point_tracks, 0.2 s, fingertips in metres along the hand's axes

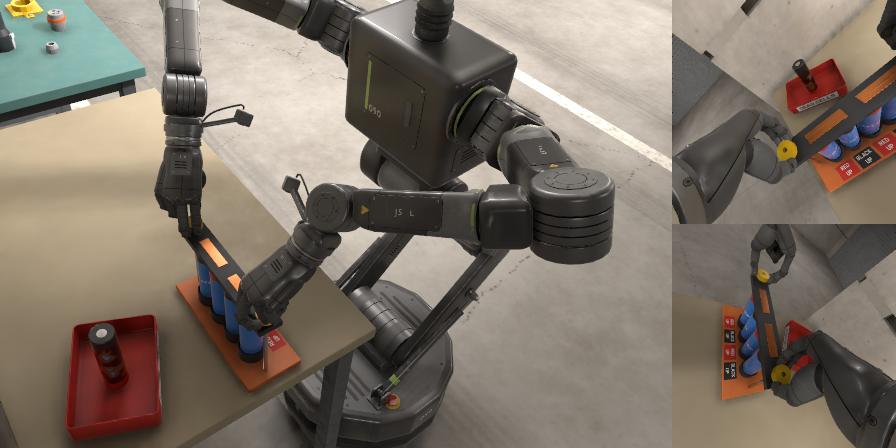R -255 -5 1050, -9 71 70, 3 70 -71, 22, tips 16 29 124, 24 65 125, 6 67 125, -10 42 57, -22 41 51. L -110 141 919, -8 72 69, 85 -32 42, 23, tips 16 -28 124, 23 -66 125, 6 -66 124, -10 -43 56, -22 -42 51. Base. Camera 925, 9 -71 -69
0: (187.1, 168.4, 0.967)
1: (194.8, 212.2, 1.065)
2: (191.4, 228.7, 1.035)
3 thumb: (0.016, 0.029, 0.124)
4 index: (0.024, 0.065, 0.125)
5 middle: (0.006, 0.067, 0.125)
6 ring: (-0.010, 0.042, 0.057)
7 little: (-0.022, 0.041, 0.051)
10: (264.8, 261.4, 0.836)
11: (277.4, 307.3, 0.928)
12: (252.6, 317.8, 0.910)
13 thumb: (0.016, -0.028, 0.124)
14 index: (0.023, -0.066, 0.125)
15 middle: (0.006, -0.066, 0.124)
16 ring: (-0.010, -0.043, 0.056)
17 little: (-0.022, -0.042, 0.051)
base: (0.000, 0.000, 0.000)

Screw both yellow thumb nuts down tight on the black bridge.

0: (186.7, 169.1, 0.966)
1: (195.8, 215.7, 1.060)
2: (189.5, 225.8, 1.041)
3 thumb: (0.016, 0.049, 0.118)
4 index: (0.022, 0.056, 0.122)
5 middle: (0.006, 0.055, 0.121)
6 ring: (-0.010, 0.042, 0.056)
10: (264.8, 261.9, 0.834)
11: (273.7, 311.5, 0.921)
12: (255.6, 314.6, 0.914)
13 thumb: (0.016, -0.047, 0.118)
14 index: (0.023, -0.056, 0.122)
15 middle: (0.006, -0.059, 0.122)
16 ring: (-0.010, -0.044, 0.055)
17 little: (-0.021, -0.042, 0.051)
